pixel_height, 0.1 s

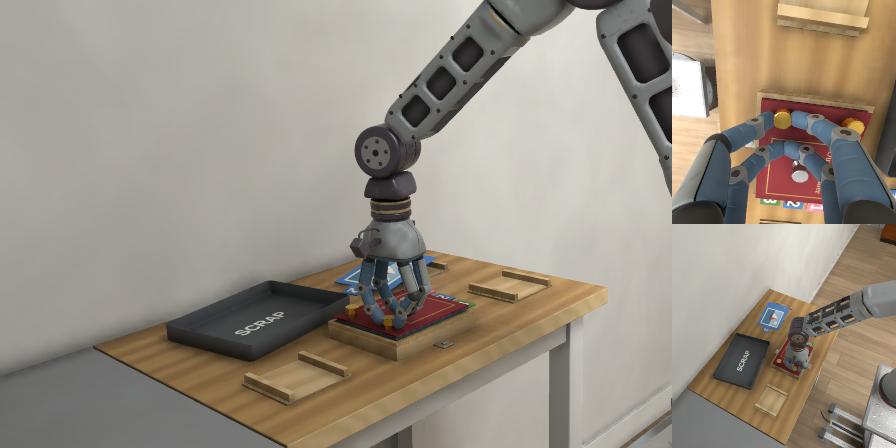R 65 437 1188, 0 100 -1, -79 1 62, 14, tips 18 -16 146, 18 14 146, -18 5 143, -18 -5 143. Base. Camera 492, -1 24 97, 100 6 0

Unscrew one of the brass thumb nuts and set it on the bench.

R394312056500488500486t500520491i500470484m500481489r500519489 B500500500
